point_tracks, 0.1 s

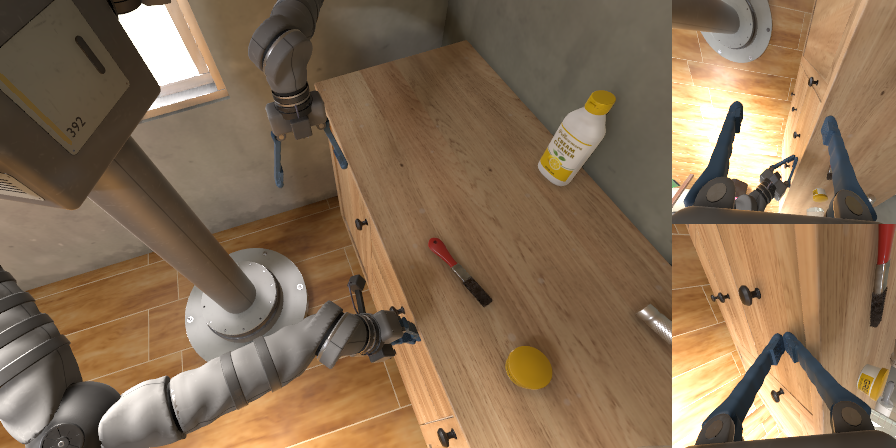R 156 224 714, 66 23 72, 69 -55 -47, 0. L -52 -112 735, 13 62 77, 95 -29 7, 124. Camera 902, -10 -52 -85
0: (377.7, 333.0, 0.629)
1: (407.6, 335.1, 0.719)
2: (415.4, 331.2, 0.710)
10: (297.8, 121.3, 0.642)
11: (342.7, 160.1, 0.740)
12: (277.0, 179.3, 0.730)

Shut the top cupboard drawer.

0: (373.4, 334.3, 0.627)
1: (403.8, 336.2, 0.718)
2: (411.6, 332.3, 0.708)
10: (298.0, 121.4, 0.642)
11: (343.0, 160.1, 0.740)
12: (277.1, 179.4, 0.730)
